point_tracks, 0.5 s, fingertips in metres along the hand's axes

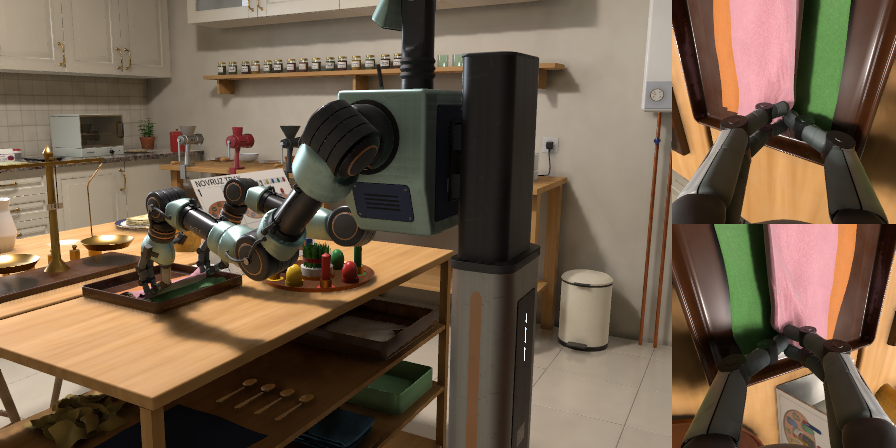R -337 121 1709, -41 87 27, -77 -49 41, 0, tips 0 -4 144, 12 7 147, -12 7 143. L -440 151 1547, -28 83 48, 77 49 -40, 0, tips 0 8 145, 12 -2 146, -12 -2 146. Base. Camera 1226, 0 -98 -18
0: (224.1, 229.5, 1.676)
1: (210.1, 270.8, 1.705)
2: (204.9, 266.9, 1.713)
3 thumb: (0.000, -0.004, 0.144)
4 index: (0.012, 0.007, 0.147)
5 middle: (-0.012, 0.007, 0.143)
10: (158.5, 245.3, 1.489)
11: (153.7, 288.4, 1.543)
12: (148.2, 283.9, 1.551)
13 thumb: (0.000, 0.008, 0.145)
14 index: (0.012, -0.002, 0.146)
15 middle: (-0.012, -0.002, 0.146)
base: (0.000, 0.000, 0.000)

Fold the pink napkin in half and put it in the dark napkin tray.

0: (226.0, 229.4, 1.673)
1: (212.9, 271.4, 1.700)
2: (207.5, 267.5, 1.709)
3 thumb: (0.000, 0.017, 0.131)
4 index: (0.012, -0.014, 0.137)
5 middle: (-0.012, -0.003, 0.139)
10: (160.1, 245.3, 1.485)
11: (156.0, 289.3, 1.537)
12: (150.4, 285.0, 1.545)
13 thumb: (0.000, -0.014, 0.132)
14 index: (0.012, 0.014, 0.137)
15 middle: (-0.012, 0.014, 0.137)
